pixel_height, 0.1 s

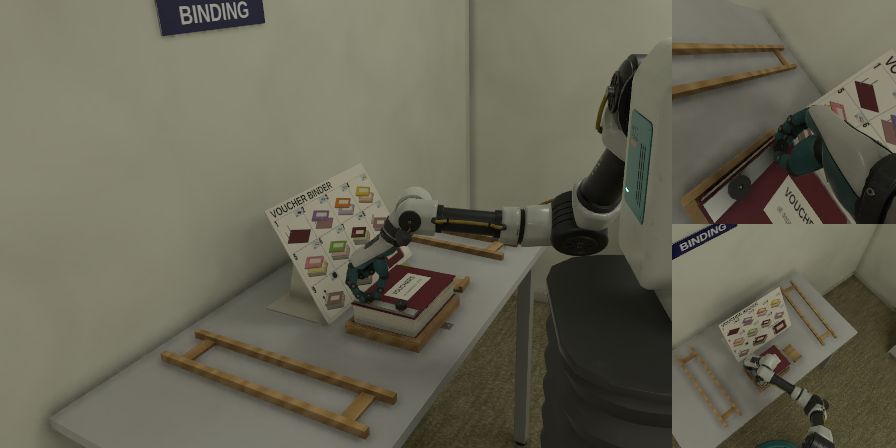R 20 602 1119, 0 100 0, -99 0 15, 15, tips 14 33 123, 25 62 125, 5 64 125, -10 43 56, -22 42 51. Base. Camera 696, -3 36 93, 100 9 0

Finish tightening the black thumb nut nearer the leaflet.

R369293095501504499485t510531486i496484494m500484493r500500500l500500500 B500500500
